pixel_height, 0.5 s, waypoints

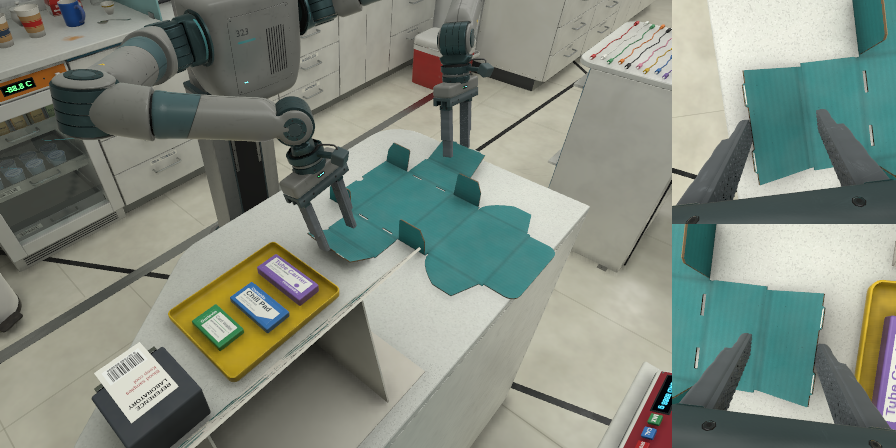R -12 667 713, 28 96 -9, -69 14 -71, 68. L 292 669 1025, 10 96 -27, -68 -13 -72, 69. Base. Camera 718, -1 67 74, 100 2 0

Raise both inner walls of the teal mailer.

R347211086521499482487 L450140083480501520486 B500500500
